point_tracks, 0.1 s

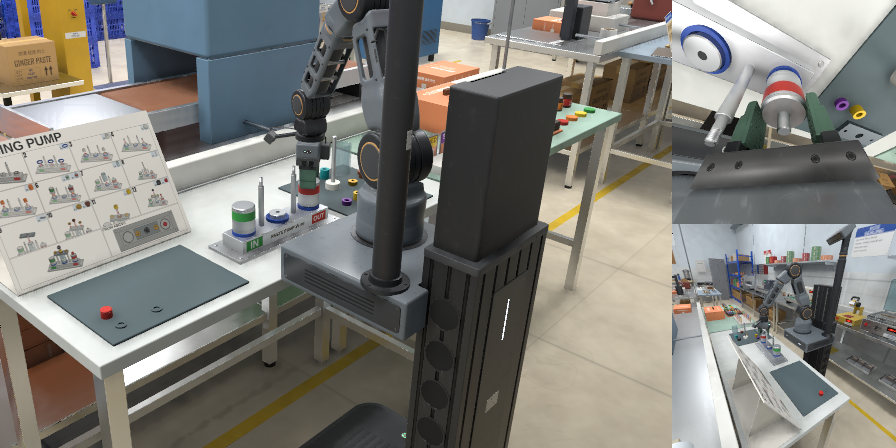R -64 -109 1691, -3 90 43, 9 -43 90, 51. Base. Camera 730, 4 -90 -43
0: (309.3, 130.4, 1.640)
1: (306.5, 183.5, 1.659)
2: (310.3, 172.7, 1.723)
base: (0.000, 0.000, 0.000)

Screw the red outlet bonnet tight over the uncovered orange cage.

0: (309.5, 130.4, 1.640)
1: (300.8, 181.5, 1.669)
2: (315.3, 174.4, 1.715)
